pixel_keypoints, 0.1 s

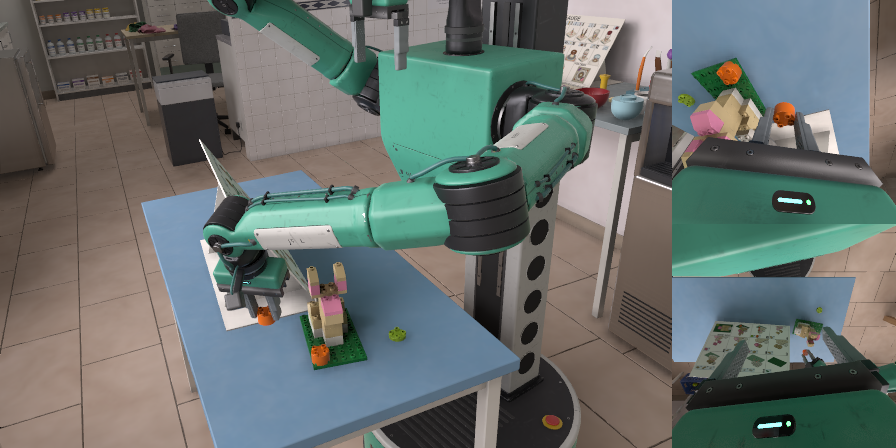R 79 -299 1027, 6 90 43, 55 33 -77, 110. L -123 152 988, 14 71 69, -97 -6 25, 31. Base. Camera 645, -6 -90 -43

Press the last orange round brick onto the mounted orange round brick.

R540149500 L441567469451635468462637475 B500500500
